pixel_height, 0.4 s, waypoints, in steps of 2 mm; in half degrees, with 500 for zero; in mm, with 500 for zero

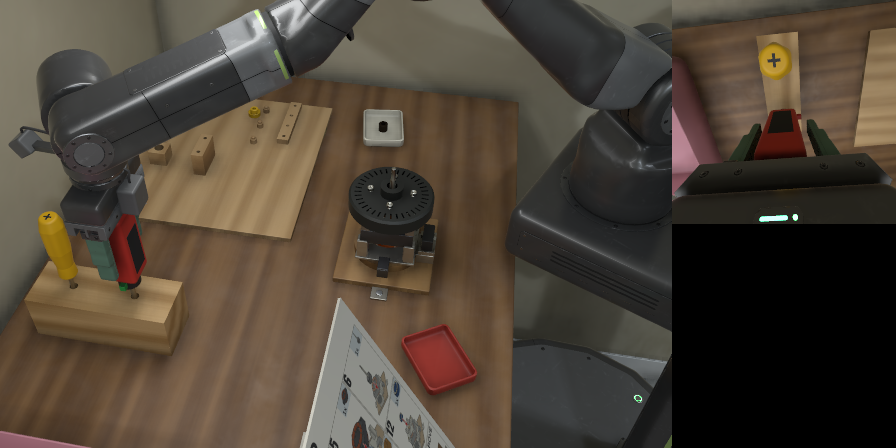R -257 674 641, 0 100 0, 19 0 98, 64. Camera 1633, 1 70 71, 100 -1 0

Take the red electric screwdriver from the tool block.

R119248480500500500465
